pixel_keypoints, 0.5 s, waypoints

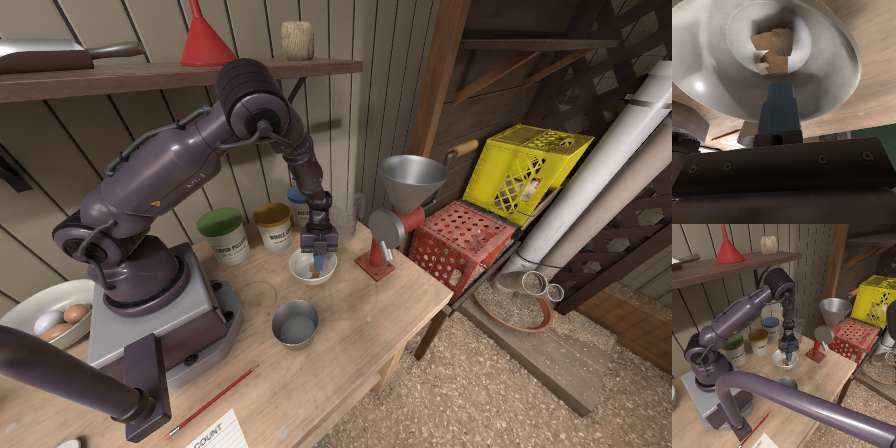R -50 110 619, -5 92 39, 98 -2 18, 0. Camera 537, 0 -77 -63

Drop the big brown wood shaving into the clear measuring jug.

R481511543477570529483569529
